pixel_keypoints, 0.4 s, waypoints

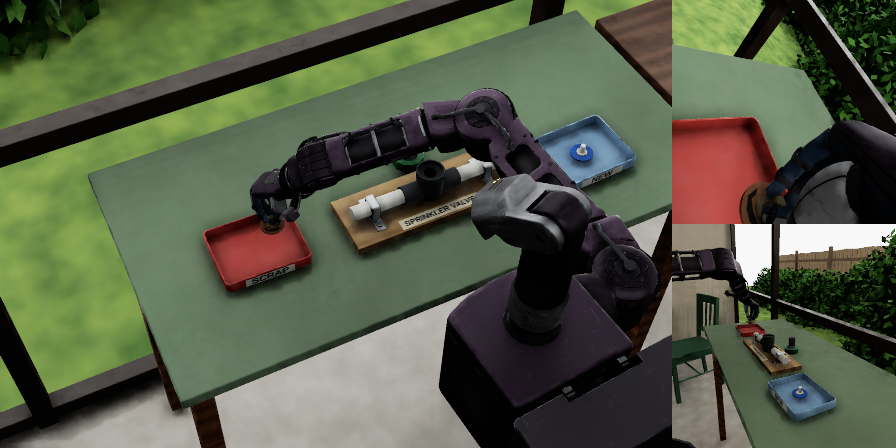R -109 -10 1681, 3 63 78, -85 -39 35, 3, tips 12 32 104, 18 48 105, 3 46 105, -10 42 102, -24 44 92. Base. Camera 1388, -2 -63 -78

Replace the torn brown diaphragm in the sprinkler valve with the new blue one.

R421435506431506507423501506t501505498i500496499m500498499r500500500l500500500 B500500500
